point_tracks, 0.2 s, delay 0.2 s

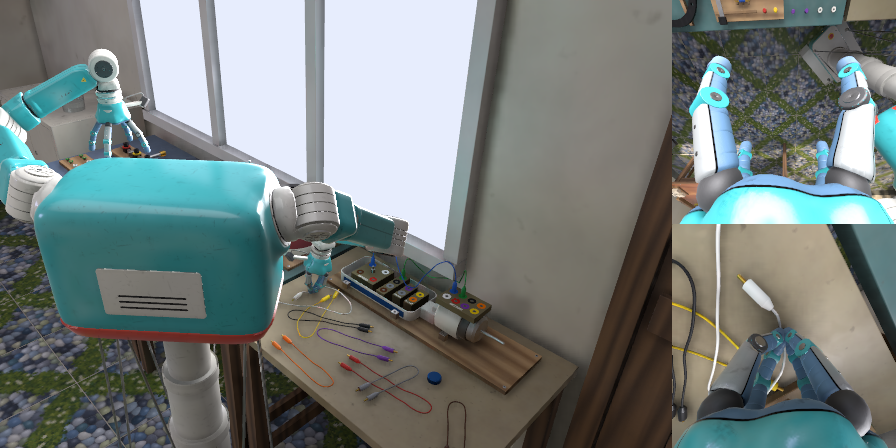R -71 197 1711, -19 86 48, 63 -26 73, 0, tips 0 -6 125, 5 0 127, 0 6 124, -4 0 123. L -566 -199 1465, -1 86 51, 100 4 -4, 126, tips 0 73 123, 73 0 123, 0 -73 123, -73 0 123. Base. Camera 1046, 2 -86 -50
0: (318.9, 255.1, 1.653)
1: (309.6, 288.9, 1.703)
2: (314.0, 286.6, 1.718)
3: (0.000, -0.006, 0.125)
4: (0.005, 0.000, 0.127)
5: (0.000, 0.006, 0.124)
6: (-0.004, 0.000, 0.123)
10: (109.7, 102.1, 1.404)
11: (145.9, 147.7, 1.462)
12: (90.9, 145.8, 1.468)
13: (0.000, 0.073, 0.123)
14: (0.073, 0.000, 0.123)
15: (0.000, -0.073, 0.123)
16: (-0.073, 0.000, 0.123)
base: (0.000, 0.000, 0.000)

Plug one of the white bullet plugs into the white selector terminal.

0: (318.9, 255.1, 1.653)
1: (309.0, 289.2, 1.701)
2: (314.6, 286.2, 1.720)
3: (0.000, -0.017, 0.123)
4: (0.016, 0.000, 0.123)
5: (0.000, 0.016, 0.122)
6: (-0.016, 0.000, 0.123)
